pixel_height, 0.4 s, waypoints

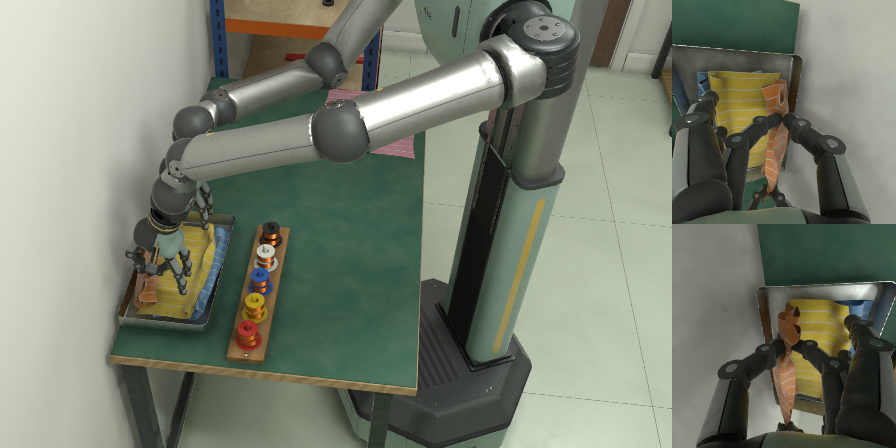R -297 1192 1213, -26 96 2, 96 26 -9, 0, tips 0 -6 143, 23 74 146, 0 11 147, -23 74 147. L -321 1180 1028, -33 94 7, -94 -34 8, 0, tips 0 8 146, 23 -79 145, 0 -9 148, -23 -77 145. Base. Camera 1294, 3 71 70, 100 -4 0

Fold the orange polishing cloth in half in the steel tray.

R179209094500500492500t500505498m500494497r500501500 L155271105499501491500t500483492i500500500m500525487r500500500 B500500500
